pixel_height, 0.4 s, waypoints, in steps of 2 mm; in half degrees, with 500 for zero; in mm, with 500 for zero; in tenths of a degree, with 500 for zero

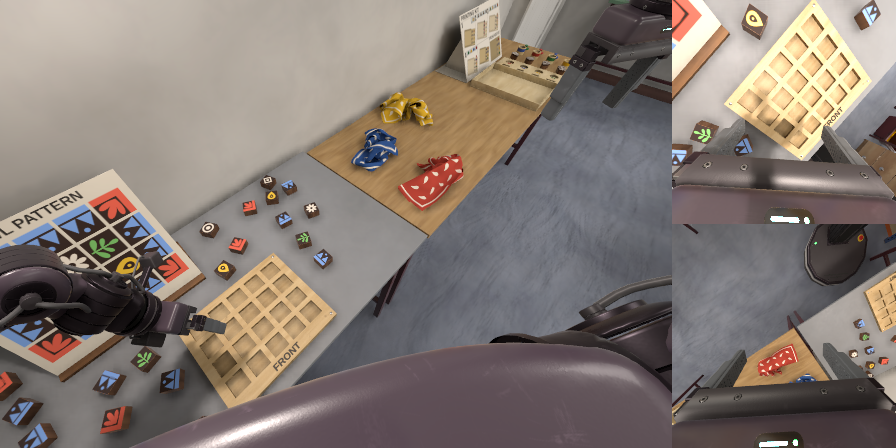R 382 232 395, 0 100 0, -96 0 -28, 110. L -285 565 154, 21 97 12, 97 -20 -12, 110. Base. Camera 1515, 0 81 58, 100 0 0

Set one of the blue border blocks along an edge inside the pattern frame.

R583103641 L144374461482459522500 B500500500
